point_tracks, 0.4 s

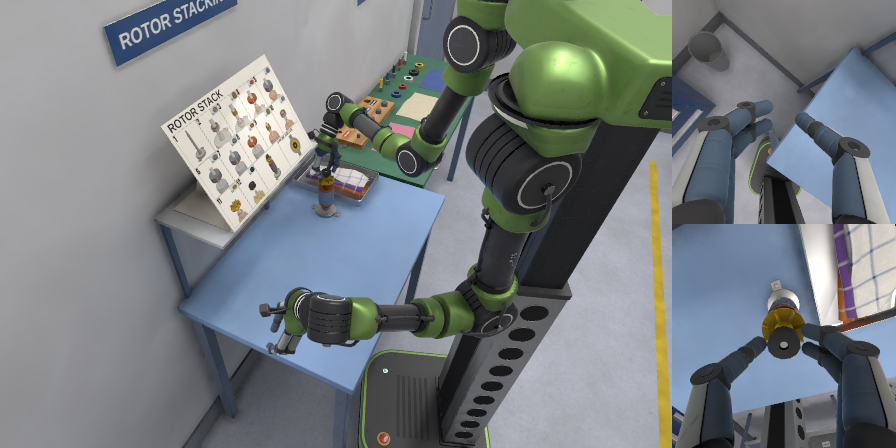R -35 -186 1565, -1 72 70, 65 -53 55, 39, tips 0 -28 146, 12 27 147, -12 27 147. L -130 243 964, -49 59 64, -13 -78 62, 24, tips 0 21 146, 12 -20 147, -12 -20 146. Base. Camera 1153, 2 -71 -70
0: (325.0, 141.1, 1.481)
1: (319.6, 173.9, 1.549)
2: (330.6, 166.2, 1.581)
3: (0.000, -0.028, 0.146)
4: (0.012, 0.027, 0.147)
5: (-0.012, 0.027, 0.147)
10: (299.2, 309.4, 0.887)
11: (274.5, 326.0, 0.978)
12: (275.5, 345.0, 0.950)
13: (0.000, 0.021, 0.146)
14: (0.012, -0.020, 0.147)
15: (-0.012, -0.020, 0.146)
base: (0.000, 0.000, 0.000)

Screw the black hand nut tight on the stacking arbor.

0: (325.1, 140.8, 1.481)
1: (320.3, 173.2, 1.550)
2: (330.1, 166.4, 1.579)
3: (0.000, -0.024, 0.146)
4: (0.012, 0.024, 0.147)
5: (-0.012, 0.023, 0.147)
15: (-0.012, -0.019, 0.146)
